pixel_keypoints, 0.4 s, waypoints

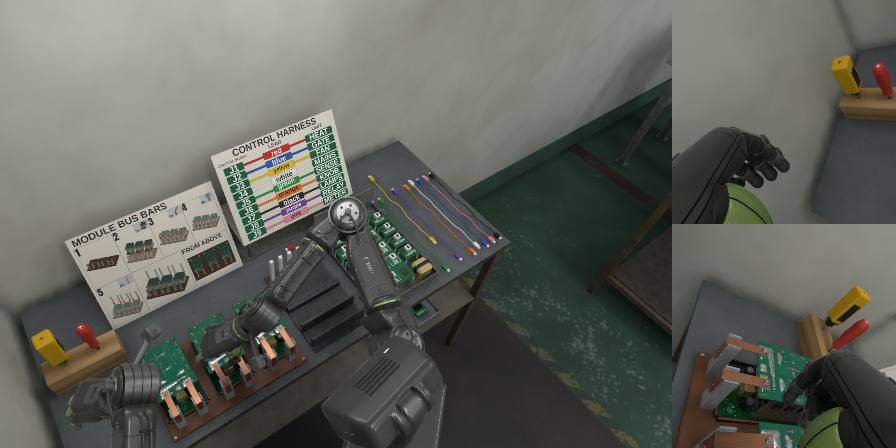R -288 341 1208, -15 64 76, -97 4 -22, 28, tips 18 19 118, 15 80 122, 6 43 74, -10 40 66, -22 39 59. L -422 347 926, -5 63 78, 99 13 -5, 65, tips 15 -6 124, 21 -87 125, 4 -87 125, -13 -87 122, -28 -90 109. Base. Camera 1339, 5 -63 -78

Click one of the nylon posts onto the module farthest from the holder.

R381671500402702504364707496t497469505i501525501m500500500r500500500l500500499 L255737500300778500253767500t500500500m500500500r500500500l501500500 B500500500
